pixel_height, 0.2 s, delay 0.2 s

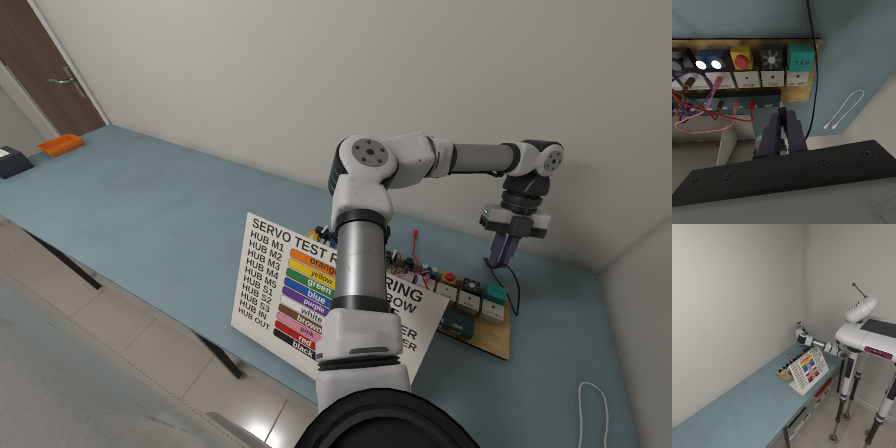R 361 470 353, -9 91 -40, 98 0 -22, 10. Base. Camera 643, 0 71 71, 100 0 0

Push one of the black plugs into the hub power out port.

R480292111471517509490 B500500500
